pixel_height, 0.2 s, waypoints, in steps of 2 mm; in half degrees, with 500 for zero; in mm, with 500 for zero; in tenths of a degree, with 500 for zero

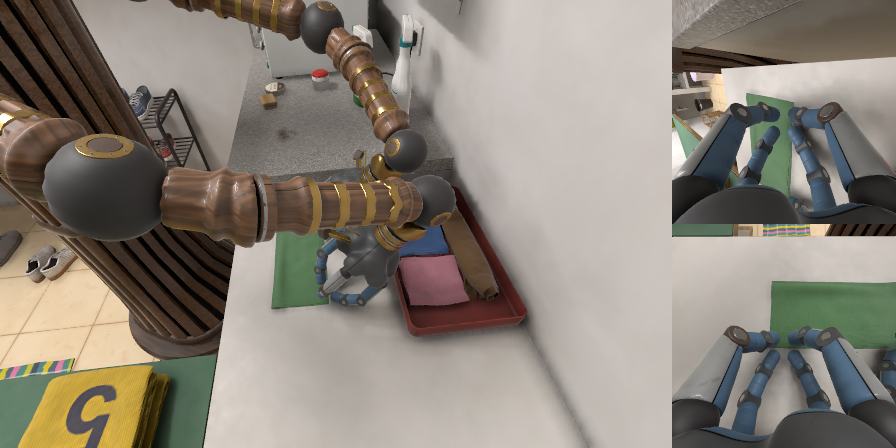R -41 570 345, -61 79 -5, 49 43 76, 24, tips 0 -22 179, 22 0 179, 0 22 179, -22 0 179. L -57 568 535, -61 78 12, 57 33 75, 24, tips 0 22 179, 22 0 179, 0 -22 179, -22 0 179. Base. Camera 1419, -4 74 68, 100 5 0

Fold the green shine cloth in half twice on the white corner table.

R332286425500500497500t500500500i500500499m500500500r500499499 L327219426500500497499t500500500i500500500m500500501r500500500 B500500500
